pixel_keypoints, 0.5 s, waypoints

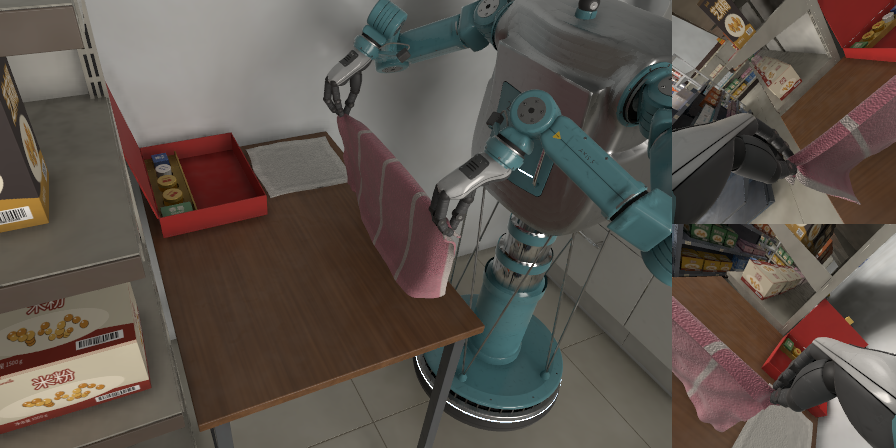R 15 -264 1223, -4 77 63, -91 23 -34, 0, tips 13 37 125, 18 51 126, 5 52 126. L 197 0 903, -4 77 63, 92 -23 33, 0, tips 15 -42 125, 22 -60 124, 4 -54 127. Base. Camera 827, 4 -77 -63

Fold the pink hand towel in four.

R507251500507325499502326501t504525490i502485494m500492496 L625407498617493499607497498t502480492i499508497m500510495 B500500500
